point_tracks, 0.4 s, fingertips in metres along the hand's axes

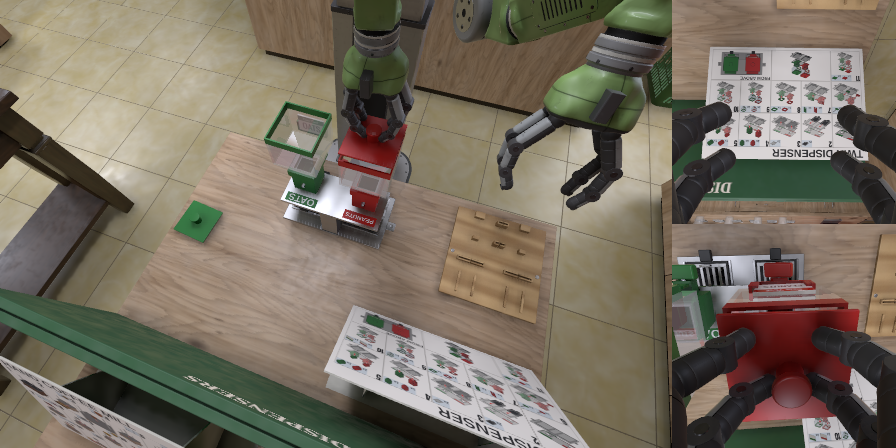R 67 -175 555, 9 44 89, 93 28 -23, 37, tips 18 -26 147, 18 27 147, -18 21 148, -18 -12 147. L 285 -56 439, -14 77 63, 93 31 -18, 70, tips 19 43 146, 18 -43 146, -18 -43 147, -18 43 147. Base. Camera 1575, -4 -40 -91
0: (374.9, 62.6, 0.448)
1: (357.8, 120.5, 0.561)
2: (388.7, 127.0, 0.548)
3 thumb: (0.018, -0.026, 0.147)
4 index: (0.018, 0.027, 0.147)
5 middle: (-0.018, 0.021, 0.148)
6 ring: (-0.018, -0.012, 0.147)
10: (595.1, 95.0, 0.364)
11: (573.1, 192.3, 0.431)
12: (505.5, 173.5, 0.447)
13 thumb: (0.019, 0.043, 0.146)
14 index: (0.018, -0.043, 0.146)
15 middle: (-0.018, -0.043, 0.147)
16 ring: (-0.018, 0.043, 0.147)
base: (0.000, 0.000, 0.000)

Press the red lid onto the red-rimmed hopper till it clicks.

0: (374.3, 70.4, 0.460)
1: (357.7, 125.2, 0.574)
2: (387.6, 131.9, 0.561)
3 thumb: (0.019, -0.027, 0.147)
4 index: (0.018, 0.026, 0.147)
5 middle: (-0.018, 0.009, 0.144)
6 ring: (-0.018, 0.001, 0.141)
10: (595.5, 95.1, 0.364)
11: (573.5, 192.4, 0.431)
12: (505.9, 173.6, 0.447)
13 thumb: (0.019, 0.044, 0.146)
15 middle: (-0.018, -0.044, 0.147)
